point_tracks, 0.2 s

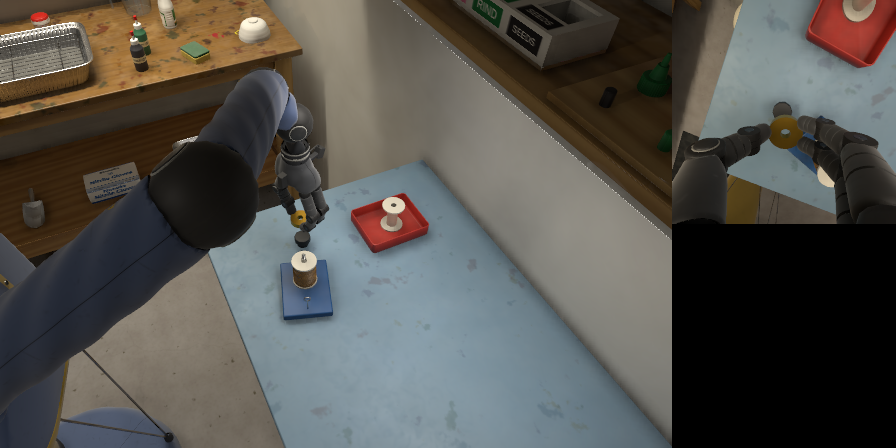R -84 -23 1232, -1 66 75, 74 51 -45, 33, tips 0 -28 176, 15 26 178, -15 29 178. Base. Camera 1017, 1 -67 -74
0: (296.2, 175.4, 1.142)
1: (290.8, 207.6, 1.244)
2: (306.9, 219.1, 1.220)
3: (0.000, -0.028, 0.176)
4: (0.015, 0.026, 0.178)
5: (-0.015, 0.029, 0.178)
base: (0.000, 0.000, 0.000)

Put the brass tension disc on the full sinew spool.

0: (293.8, 174.9, 1.090)
1: (290.9, 209.9, 1.189)
2: (302.5, 219.0, 1.171)
3: (0.000, -0.003, 0.166)
4: (0.015, 0.007, 0.172)
5: (-0.015, 0.007, 0.171)
